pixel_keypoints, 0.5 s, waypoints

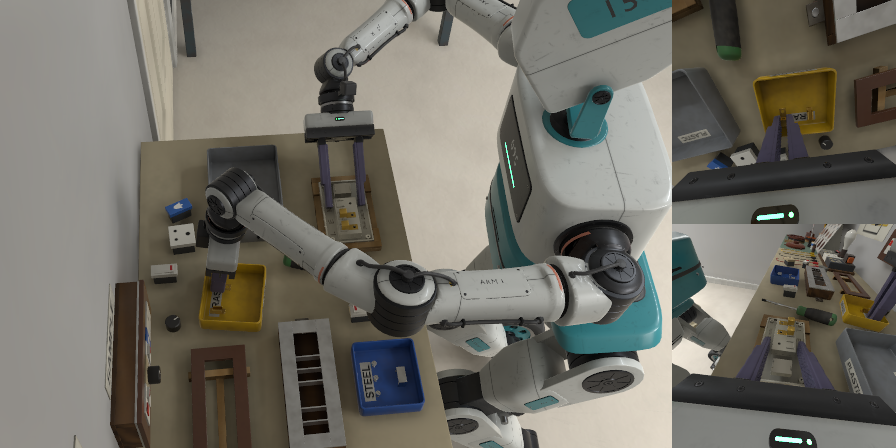R 17 -44 1546, 8 99 -9, -99 7 -12, 50. L -205 99 1429, -19 56 81, -3 82 -58, 11. Base. Camera 1243, 5 -59 -80

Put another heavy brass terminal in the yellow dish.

R503374504526465505490469505 L388527500381600496383566503 B500500500
